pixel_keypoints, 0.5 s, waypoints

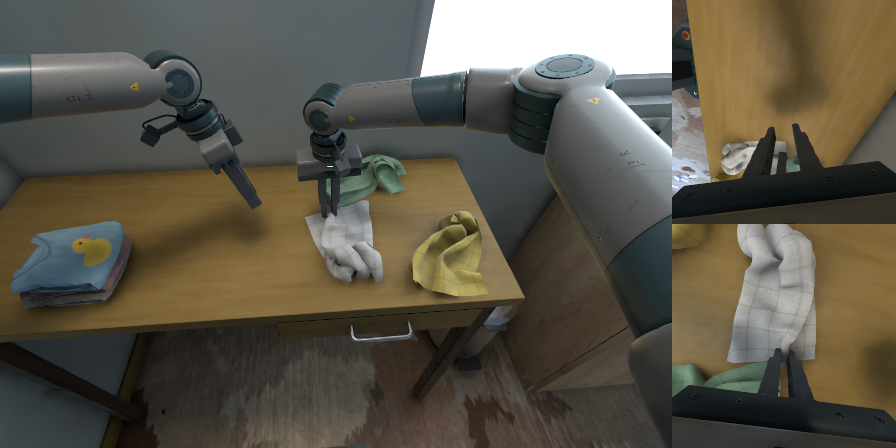R -16 -32 773, -1 65 76, -99 12 -11, 12. L -176 -59 684, 28 62 74, -43 -61 67, 32. Base. Head -5 49. Camera 1418, 0 -66 -76

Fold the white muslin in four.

R495410482499471484488473484 L385389500412447500418467500 B500500500 E500500
